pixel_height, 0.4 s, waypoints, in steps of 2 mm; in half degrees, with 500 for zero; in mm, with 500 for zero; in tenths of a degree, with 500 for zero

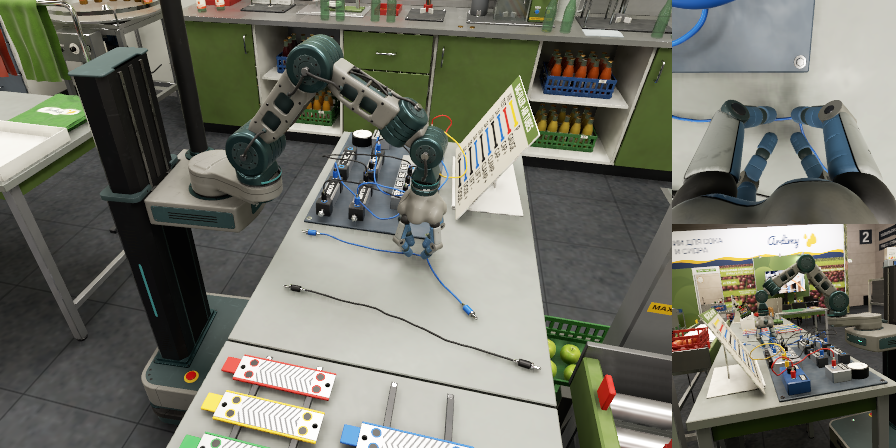R 191 702 878, 1 100 0, 51 -1 -86, 34, tips 0 -27 158, 26 0 158, 0 26 158, -27 0 157. Base. Camera 1584, 0 59 81, 100 1 0

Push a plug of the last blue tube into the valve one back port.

R424228471493518478501t500500500i500500500m500500501r499500500 B500500500
